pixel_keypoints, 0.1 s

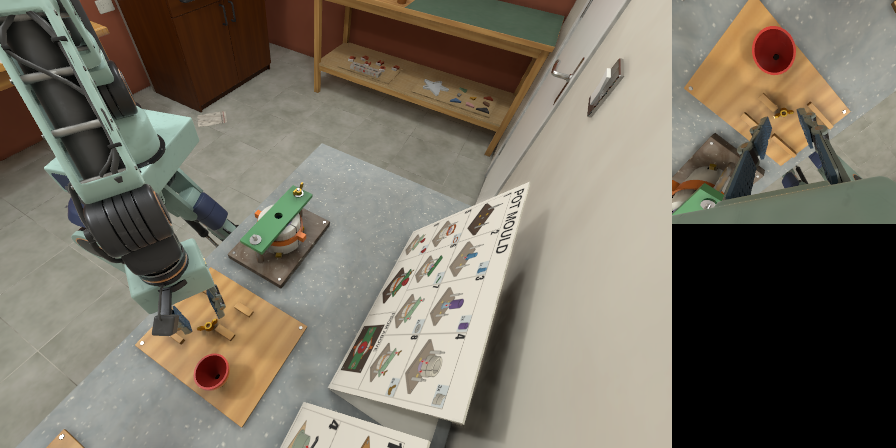R -248 168 569, -6 62 78, -86 37 -36, 48. Base. Camera 1482, 6 -61 -79

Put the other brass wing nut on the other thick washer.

R347599529386628525350655527 B500500500
